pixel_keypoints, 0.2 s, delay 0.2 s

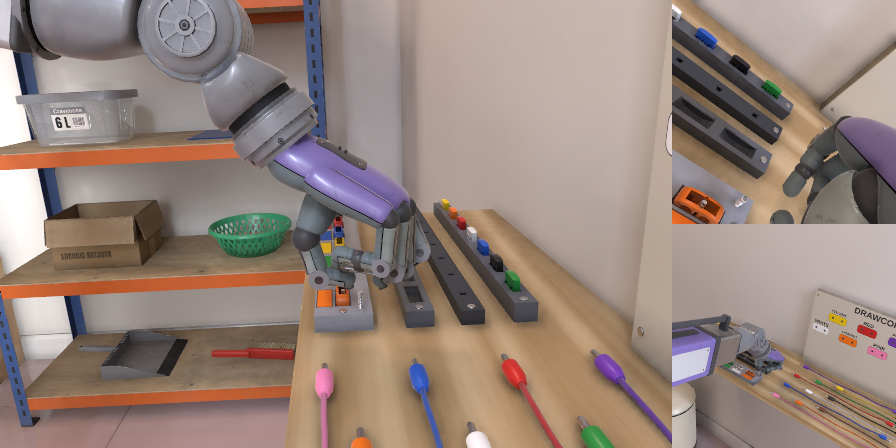R 22 57 424, 2 96 28, 100 0 -7, 0, tips 17 34 104, 18 62 105, 6 36 87, -9 31 78, -19 32 70. Base. Camera 212, -5 -96 -28

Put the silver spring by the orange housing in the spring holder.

R525389504511608504541609504t500500500i500500500m500500500r500500499l500500501 B500500500
